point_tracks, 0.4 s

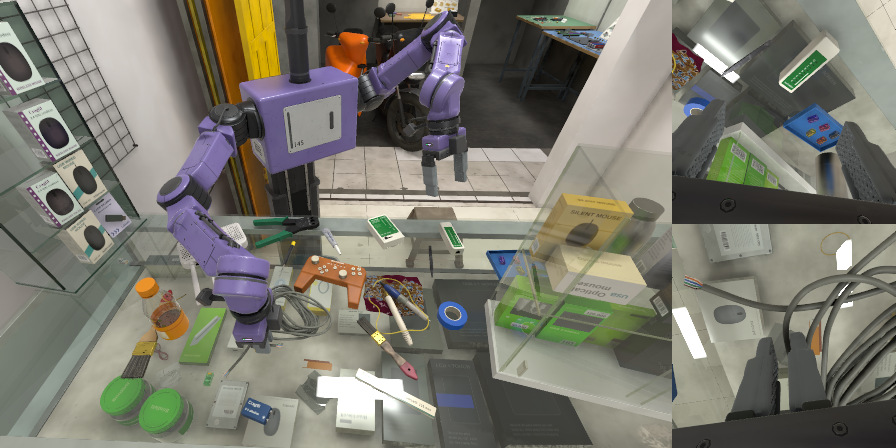R -144 238 615, 0 74 67, 3 -67 74, 13. L 267 -98 739, 20 89 41, 82 -39 43, 94. Base. Camera 1608, -1 -74 -67
0: (251.9, 308.4, 0.534)
1: (261.3, 349.7, 0.603)
2: (264.7, 333.7, 0.627)
10: (442.8, 132.3, 0.690)
11: (460.8, 175.1, 0.764)
12: (429.4, 190.6, 0.715)
base: (0.000, 0.000, 0.000)

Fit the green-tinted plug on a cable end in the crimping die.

0: (253.1, 311.6, 0.542)
1: (262.2, 352.0, 0.610)
2: (265.6, 336.2, 0.635)
10: (442.7, 132.1, 0.690)
11: (460.7, 174.9, 0.764)
12: (429.3, 190.4, 0.715)
